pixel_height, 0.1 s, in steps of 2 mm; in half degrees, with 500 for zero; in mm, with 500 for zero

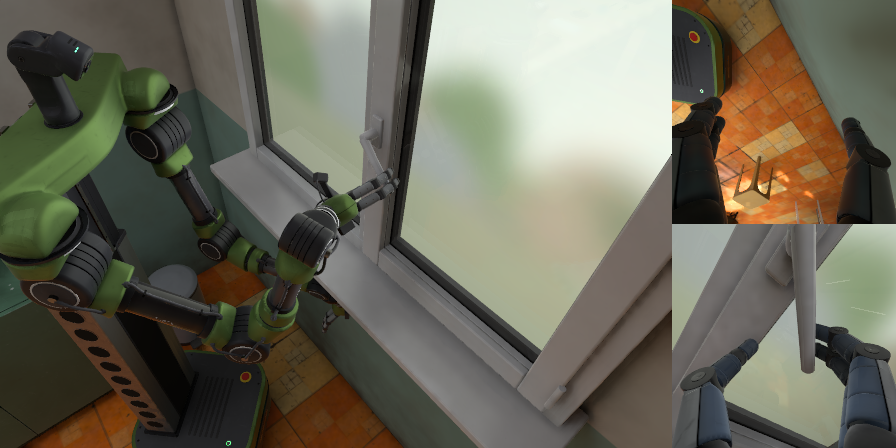R 88 595 697, 76 -9 64, 42 -69 -59, 57, tips 0 -38 145, 12 36 147, -12 36 147. L 31 1279 779, 2 100 -3, 100 -2 1, 126, tips 0 75 145, 12 -74 147, -12 -74 147. Camera 2081, 0 72 70, 100 0 0

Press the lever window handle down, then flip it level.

R371180734514500511501t500500500i500500500m500500500 L346325401500500500500
